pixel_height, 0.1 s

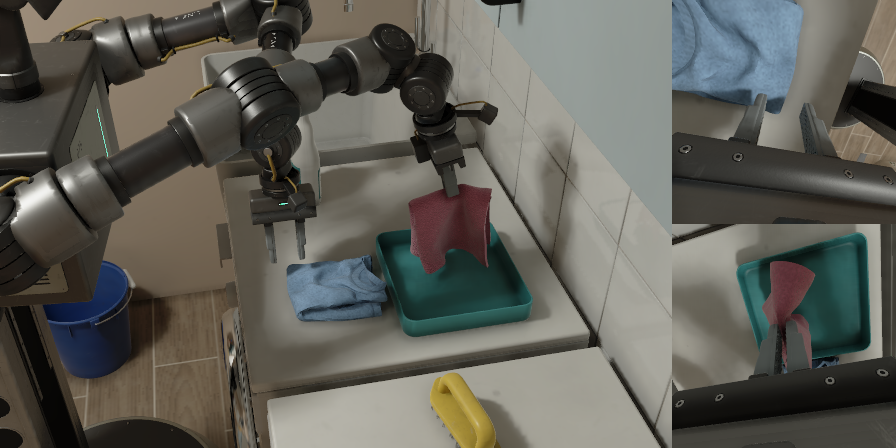R 173 805 1156, 23 97 7, 18 2 -98, 7. L -111 928 1136, 4 98 -21, -98 0 -18, 39. Base. Camera 995, -2 61 80, 100 3 0

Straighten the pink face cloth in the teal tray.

R448180201504500501497 L286252067 B500500500
